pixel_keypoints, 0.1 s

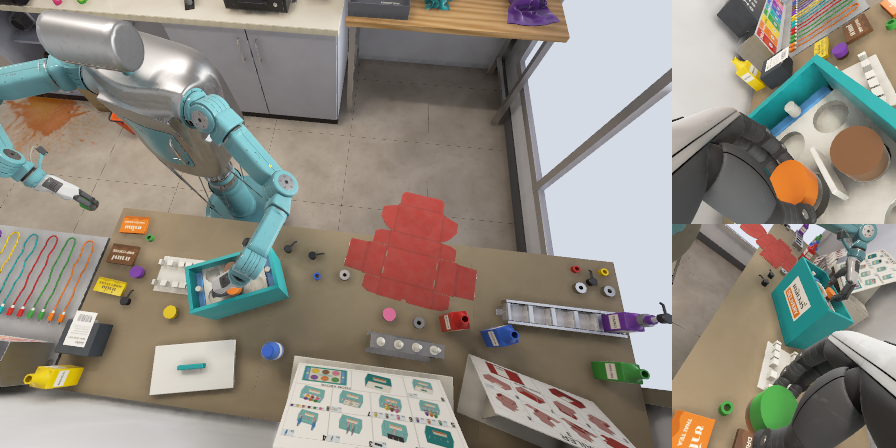R -850 -77 1058, 1 38 92, 91 38 -17, 40, tips 15 18 124, 21 73 125, 4 74 125. L -332 203 996, 1 38 93, 93 -34 13, 40, tips 16 -19 125, 21 -74 125, 4 -74 125. Base. Camera 1205, -1 -38 -93

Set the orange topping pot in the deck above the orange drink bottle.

R223439500248461499257469501t500504500i500498500m500499500 L385581508405589506391597508t500496500i500502499m500502500 B500500500
